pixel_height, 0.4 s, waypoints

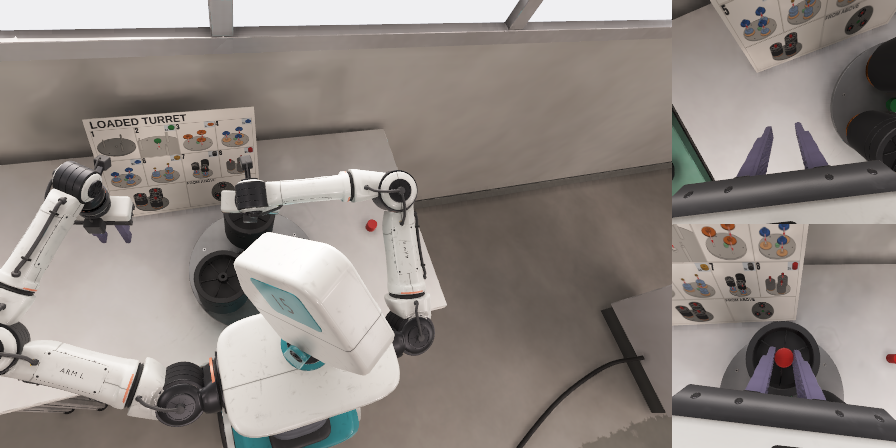R -21 1006 501, -2 93 36, 100 0 7, 32. L -322 991 389, 0 100 0, 100 0 7, 41. Base. Camera 1196, 19 89 42, 98 -20 0

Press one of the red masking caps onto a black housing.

R249210177499500500468 L115235203500500500500 B500500500
